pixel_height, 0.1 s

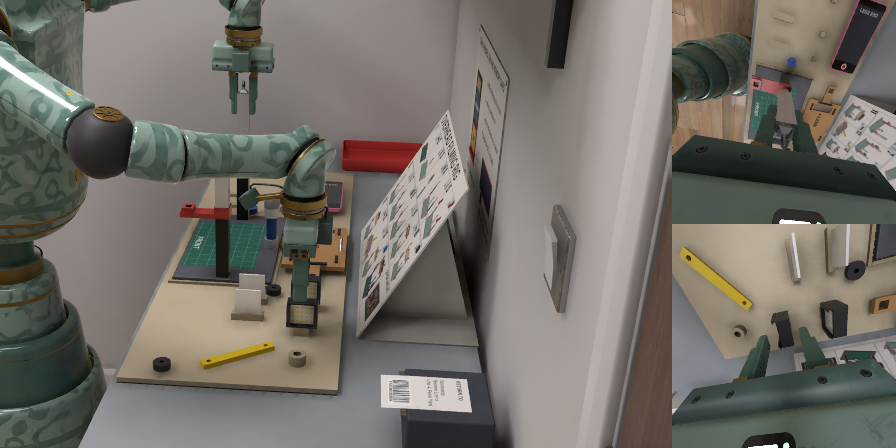R -27 648 1275, 0 100 0, 4 0 100, 42. L -155 493 1703, 0 100 -1, 100 0 -3, 22. Base. Camera 741, 2 39 92, 100 -4 0

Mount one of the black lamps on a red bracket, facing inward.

R300290083500501500500 L243109243500500500478 B500500500
